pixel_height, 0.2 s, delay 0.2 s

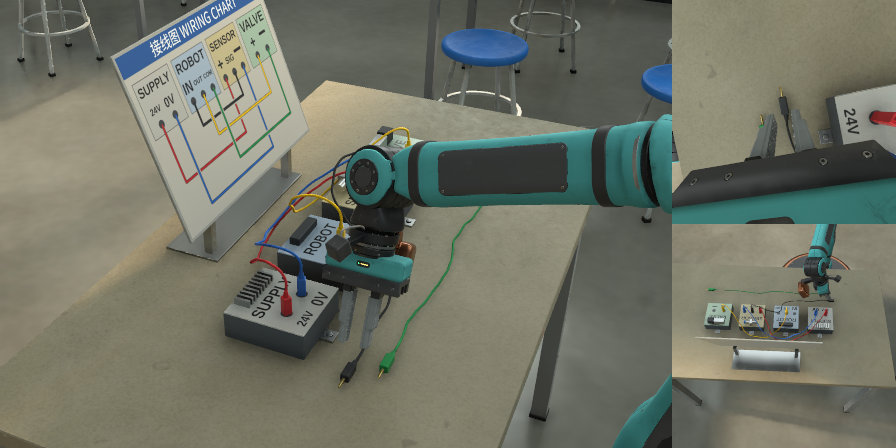R 31 780 924, -17 91 -38, -92 0 40, 22. Camera 835, 0 54 84, 100 -1 0

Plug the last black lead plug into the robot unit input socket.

R350359023
